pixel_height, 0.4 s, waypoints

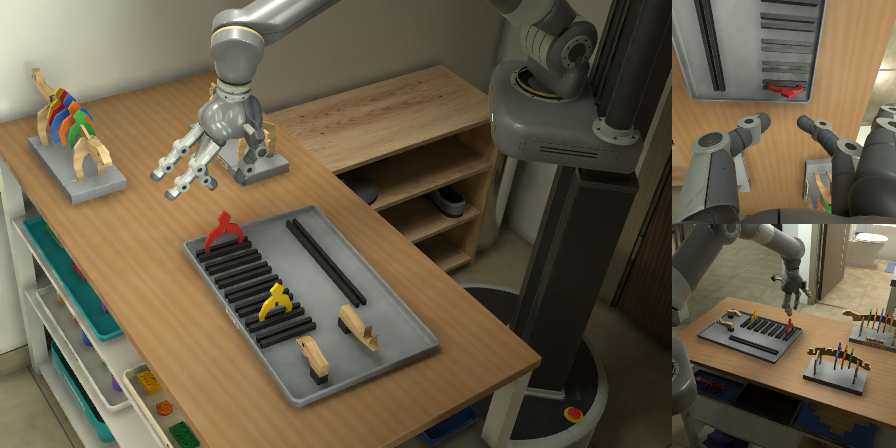R -118 958 1336, -5 100 -4, -85 -6 -52, 35, tips 0 -30 175, 30 122 159, 0 28 178, -30 125 157. Camera 1127, 6 62 78, 100 -9 0

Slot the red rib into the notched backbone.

R224194142499500500499t500500500i500502498m500499500r500500500
